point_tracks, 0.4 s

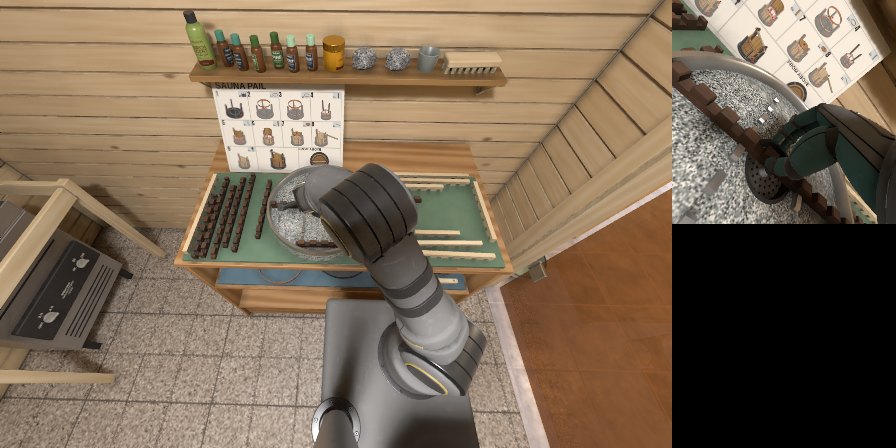R -64 -71 794, 2 46 89, 5 -89 45, 19, tips 12 24 105, 20 56 106, 6 55 106. Base. Head 2 58. Camera 719, 0 -53 -85
0: (310.2, 176.2, 0.687)
1: (313.8, 205.6, 0.785)
2: (314.9, 194.8, 0.803)
3: (0.012, 0.024, 0.105)
4: (0.020, 0.056, 0.106)
5: (0.006, 0.055, 0.106)
base: (0.000, 0.000, 0.000)
head: (0.032, 1.018)

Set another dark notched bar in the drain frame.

0: (291.5, 170.3, 0.669)
1: (299.3, 203.2, 0.761)
2: (296.4, 193.3, 0.781)
5: (0.006, 0.054, 0.106)
